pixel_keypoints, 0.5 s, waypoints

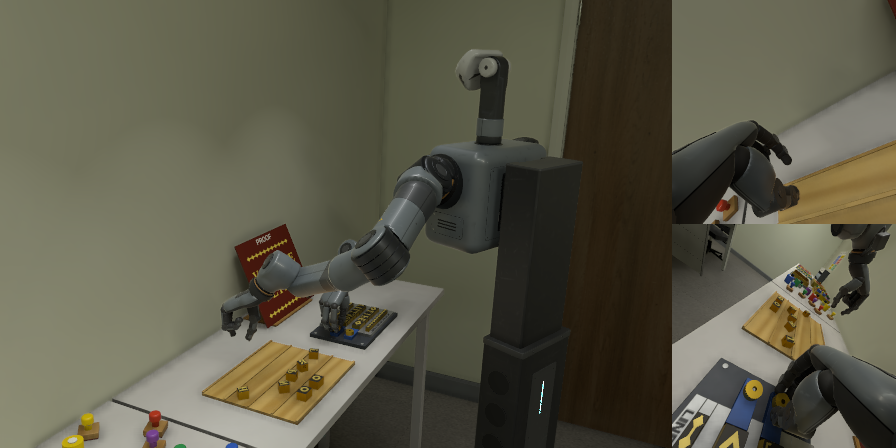R 2 302 1800, -1 96 27, -58 22 -79, 15, tips 16 28 123, 25 58 124, 6 61 124, -14 43 56. L -242 275 1530, -5 96 28, 97 11 -19, 16, tips 16 -24 123, 25 -68 125, 6 -44 75, -13 -40 66. Base. Camera 1613, 2 -96 -27

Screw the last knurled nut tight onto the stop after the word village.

R500594501502650493495649510t501512497i500496499m500497499r500500500 L404596500411663500396660501t500500500i500500500m500500500r500500500 B500500500
